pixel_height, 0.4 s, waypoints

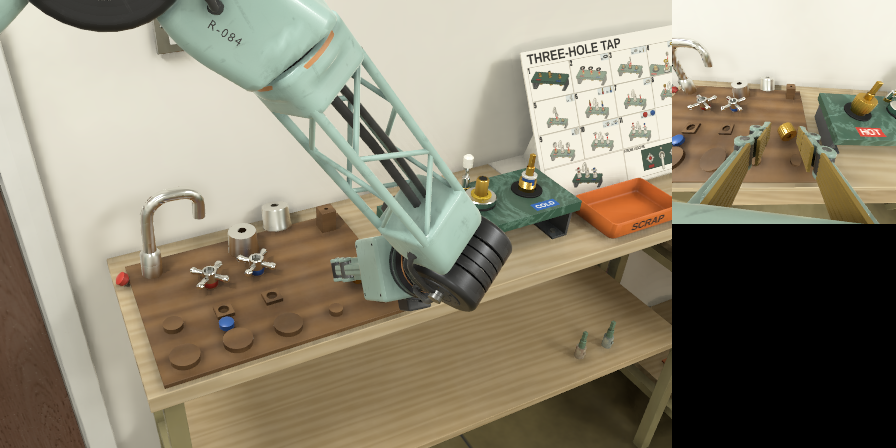R 44 655 824, -27 61 74, 95 3 32, 52. Camera 720, 0 57 82, 100 -1 0

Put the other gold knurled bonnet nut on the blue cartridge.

R372263064494449492500
